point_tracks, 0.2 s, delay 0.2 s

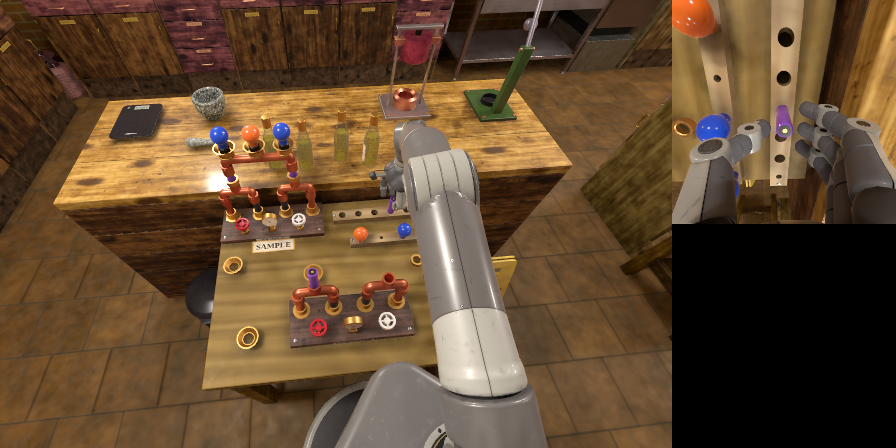R 201 -89 1060, -1 51 86, -10 -85 51, 36, tips 0 -30 176, 30 28 178, 0 29 178, -30 28 178. Base. Head 32 55. Camera 921, 0 -57 -82
0: (399.4, 175.0, 0.957)
1: (394.6, 204.0, 1.046)
2: (391.4, 191.0, 1.074)
3: (0.000, -0.030, 0.176)
4: (0.030, 0.028, 0.178)
5: (0.000, 0.029, 0.178)
6: (-0.030, 0.028, 0.178)
base: (0.000, 0.000, 0.000)
head: (0.563, 0.965)

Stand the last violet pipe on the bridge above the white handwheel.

0: (398.8, 177.0, 0.964)
1: (394.0, 205.6, 1.053)
2: (390.9, 192.6, 1.082)
head: (0.561, 0.965)
